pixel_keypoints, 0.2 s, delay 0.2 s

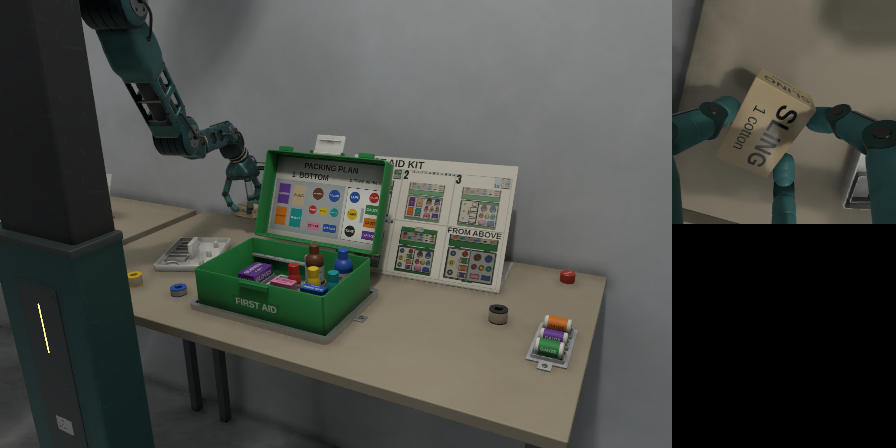R -273 -51 1721, 2 94 33, -53 29 -80, 51, tips 0 -46 153, 24 14 153, -24 14 152. Base. Camera 1391, -3 -94 -33

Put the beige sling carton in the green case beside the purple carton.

R405414497415469494402476501t500507499i496497498m503498499 B422499508
